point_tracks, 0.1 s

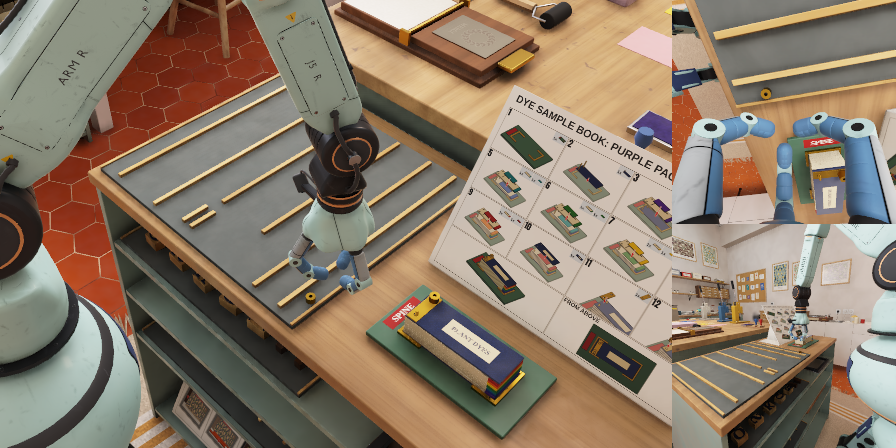R 1 75 1085, -2 72 70, 99 -5 9, 23, tips 0 -20 133, 17 9 133, -17 10 132. Base. Camera 880, 3 -72 -70
0: (338.0, 214.7, 1.001)
1: (320.7, 276.6, 1.083)
2: (351.0, 274.7, 1.087)
3: (0.000, -0.020, 0.133)
4: (0.017, 0.009, 0.133)
5: (-0.017, 0.010, 0.132)
base: (0.000, 0.000, 0.000)

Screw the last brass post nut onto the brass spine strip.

0: (330.9, 216.4, 1.005)
1: (314.6, 279.6, 1.085)
2: (343.9, 274.2, 1.093)
5: (-0.017, 0.011, 0.132)
